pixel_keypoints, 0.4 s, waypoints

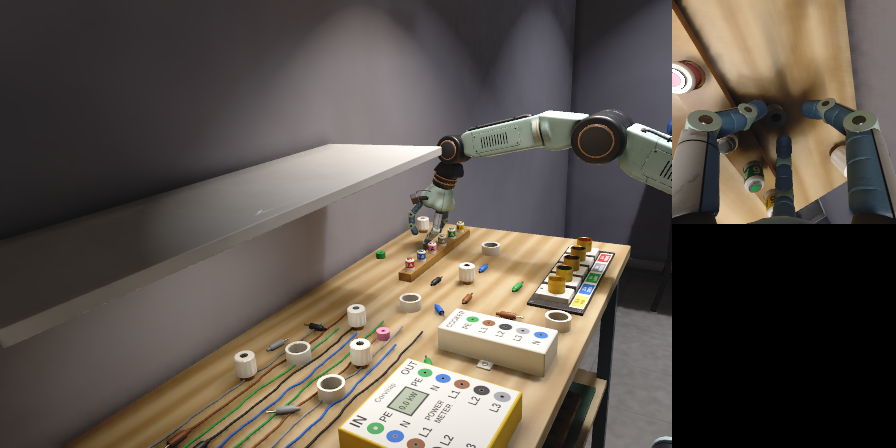R 247 29 1409, -23 87 43, -6 -45 89, 41, tips 0 -28 146, 24 14 146, -25 14 146. Base. Camera 514, -9 -95 -30

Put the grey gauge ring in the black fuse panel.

R599464505588530505584514505t500499500i500500500m500500500 B500500500
